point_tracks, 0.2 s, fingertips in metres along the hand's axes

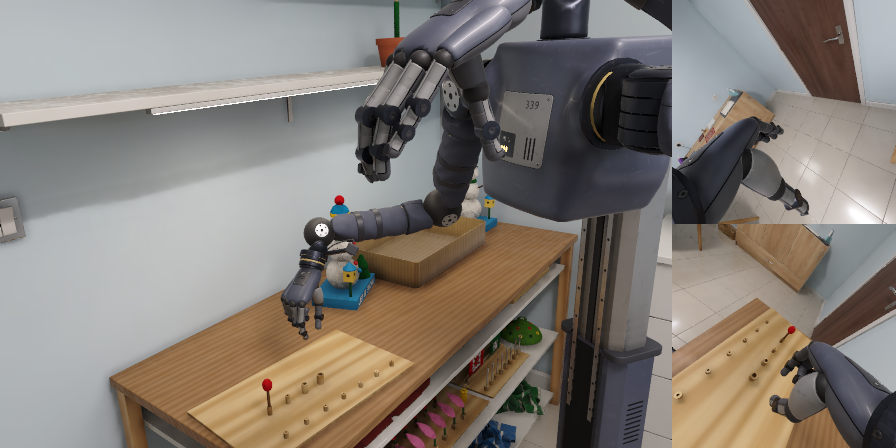R -56 239 1253, 15 95 28, -56 32 -77, 20, tips 15 23 124, 15 71 125, 6 44 74, -10 40 66, -21 39 60. L 83 -58 468, 5 95 30, 95 -14 29, 96, tips 15 12 123, 21 -106 124, 4 -106 125, -13 -107 122, -28 -104 102. Camera 1489, -5 -95 -30
0: (301.6, 279.6, 1.219)
1: (315.5, 324.2, 1.268)
2: (305.2, 332.2, 1.238)
3 thumb: (0.015, 0.023, 0.124)
4 index: (0.015, 0.071, 0.125)
5 middle: (0.006, 0.044, 0.074)
6 ring: (-0.010, 0.040, 0.066)
7 little: (-0.021, 0.039, 0.060)
10: (433.9, 2.2, 0.431)
11: (491.9, 147.1, 0.485)
12: (369.6, 161.5, 0.451)
13 thumb: (0.015, 0.012, 0.123)
14 index: (0.021, -0.106, 0.124)
15 middle: (0.004, -0.106, 0.125)
16 ring: (-0.013, -0.107, 0.122)
17 little: (-0.028, -0.104, 0.102)

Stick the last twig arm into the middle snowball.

0: (292.0, 287.8, 1.169)
1: (302.4, 333.7, 1.222)
2: (293.2, 342.5, 1.189)
3 thumb: (0.015, 0.022, 0.124)
7 little: (-0.021, 0.039, 0.059)
10: (433.5, 2.1, 0.431)
11: (491.6, 147.0, 0.485)
12: (369.2, 161.4, 0.451)
